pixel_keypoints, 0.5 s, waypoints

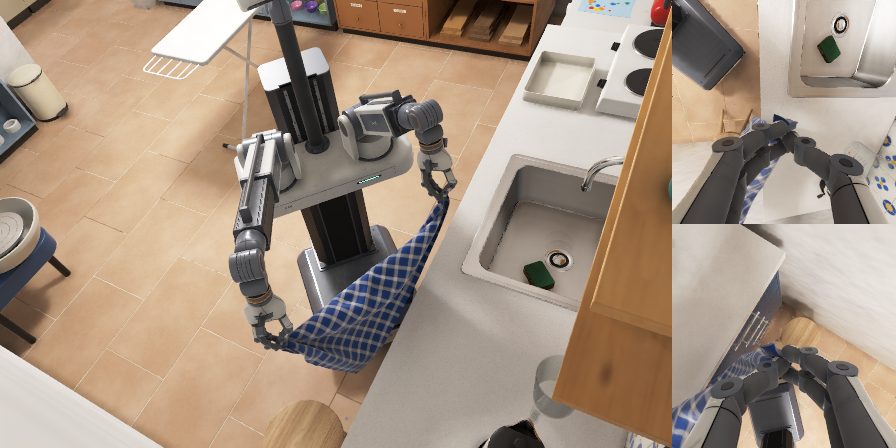R -138 279 1254, 20 78 59, -98 19 7, 0, tips 0 -3 145, 12 6 146, -12 3 145. L 286 -86 1441, 28 73 62, 82 16 -55, 0, tips 0 7 145, 12 -4 146, -12 -4 147. Camera 2336, -17 -60 -78

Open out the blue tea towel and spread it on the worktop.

R497664502519723479508727481t500527481i500478488m500480489 L659427452668480455661478455t500471482i500523487m500525486
